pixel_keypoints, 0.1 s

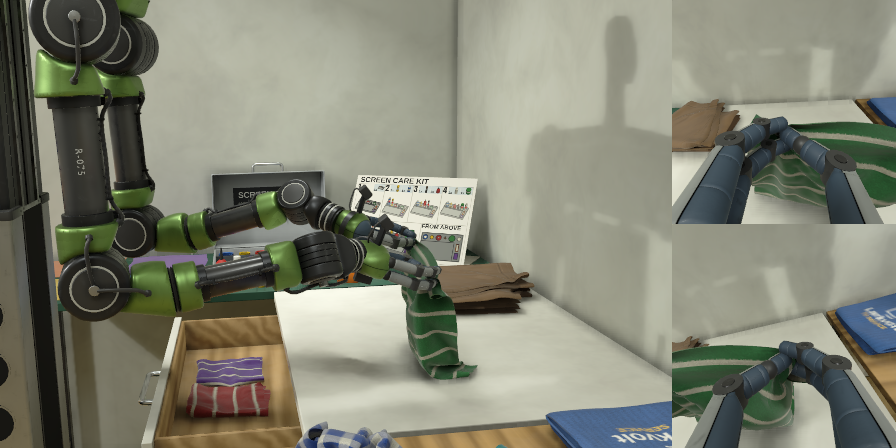R 169 90 1304, 94 25 23, 14 32 -94, 0, tips 0 -1 142, 12 3 146, -12 10 144. L 144 33 1469, 94 25 22, 13 32 -94, 0, tips 0 4 144, 12 -5 146, -12 3 144. Base. Camera 1326, -2 -99 -17

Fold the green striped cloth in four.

R528538498588558498591564498t500523484i500477486m500481491 L511490497569516496566510499t500471480i500525485m500519488 B500500500
